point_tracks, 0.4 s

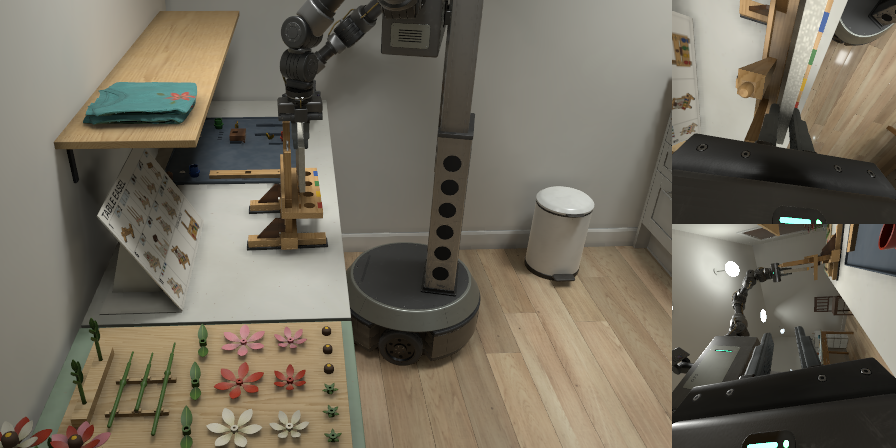R -94 -466 2376, 11 28 -95, -10 96 27, 31. L -92 -209 1686, -1 85 53, 99 -5 10, 16. Base. Camera 1734, 1 -86 -51
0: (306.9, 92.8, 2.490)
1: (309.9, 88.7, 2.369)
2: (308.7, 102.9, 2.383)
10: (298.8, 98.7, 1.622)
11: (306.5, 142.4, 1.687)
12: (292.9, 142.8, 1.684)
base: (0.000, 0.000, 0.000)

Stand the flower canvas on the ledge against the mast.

0: (307.0, 92.7, 2.490)
1: (310.0, 88.6, 2.369)
2: (308.8, 102.8, 2.383)
10: (294.9, 103.2, 1.627)
11: (300.3, 147.3, 1.688)
12: (289.0, 147.3, 1.686)
